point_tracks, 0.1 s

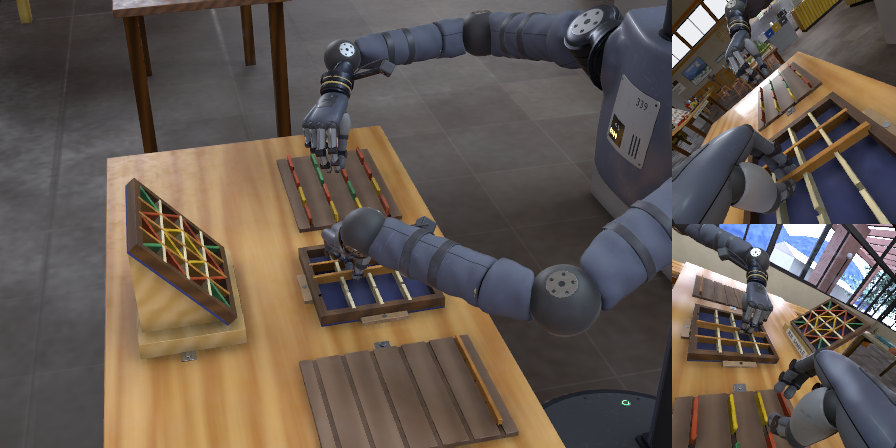R 2 -115 1774, 10 97 21, -42 23 -88, 23, tips 15 28 124, 24 66 125, 6 67 125, -10 40 66, -22 39 59. L 34 79 1583, -1 72 69, 21 68 -70, 2, tips 14 -40 124, 24 -56 126, 7 -56 126, -10 -42 58, -22 -41 52. Base. Camera 929, -3 -85 -53
0: (329.6, 100.2, 1.749)
1: (340.6, 161.0, 1.793)
2: (331.2, 164.9, 1.755)
3: (0.015, 0.028, 0.124)
4: (0.024, 0.066, 0.125)
5: (0.006, 0.067, 0.125)
6: (-0.010, 0.040, 0.066)
7: (-0.022, 0.039, 0.059)
10: (356.8, 218.5, 1.500)
11: (356.4, 273.9, 1.575)
12: (353.6, 264.9, 1.590)
13: (0.014, -0.040, 0.124)
14: (0.024, -0.056, 0.126)
15: (0.007, -0.056, 0.126)
16: (-0.010, -0.042, 0.058)
17: (-0.022, -0.041, 0.052)
base: (0.000, 0.000, 0.000)

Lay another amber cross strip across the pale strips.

0: (329.6, 100.3, 1.748)
1: (340.6, 161.0, 1.792)
2: (331.1, 165.0, 1.754)
7: (-0.021, 0.039, 0.060)
10: (354.3, 213.3, 1.515)
11: (356.4, 274.5, 1.577)
12: (353.8, 267.4, 1.593)
13: (0.014, -0.045, 0.123)
14: (0.023, -0.051, 0.124)
15: (0.006, -0.049, 0.123)
17: (-0.021, -0.040, 0.053)
